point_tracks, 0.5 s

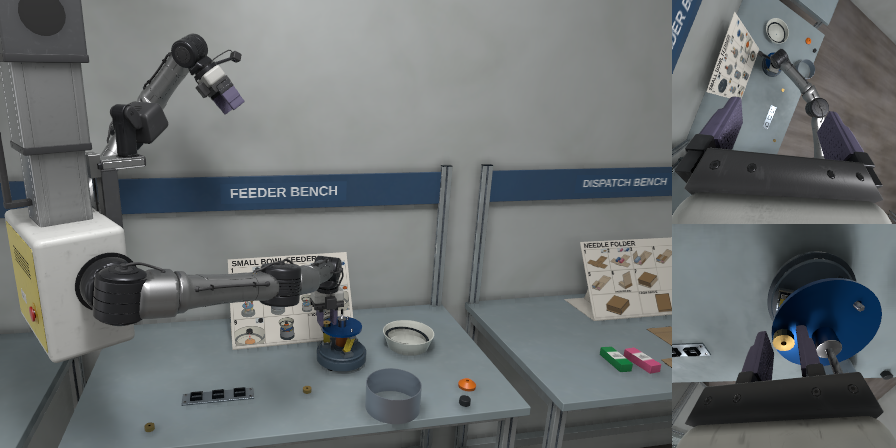R -29 301 1668, -2 96 29, 95 -7 31, 31. L -284 -325 1453, 58 75 32, 41 7 -91, 94. Base. Camera 922, 2 -96 -29
0: (326.3, 283.5, 1.633)
1: (317.9, 319.9, 1.660)
2: (333.4, 317.8, 1.676)
10: (202.1, 66.8, 1.414)
11: (235.9, 101.2, 1.401)
12: (226.2, 106.6, 1.505)
base: (0.000, 0.000, 0.000)

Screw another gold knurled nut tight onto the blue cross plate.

0: (326.8, 260.8, 1.612)
1: (318.3, 298.1, 1.639)
2: (334.0, 296.2, 1.654)
10: (202.1, 66.8, 1.414)
11: (235.9, 101.2, 1.401)
12: (226.3, 106.6, 1.505)
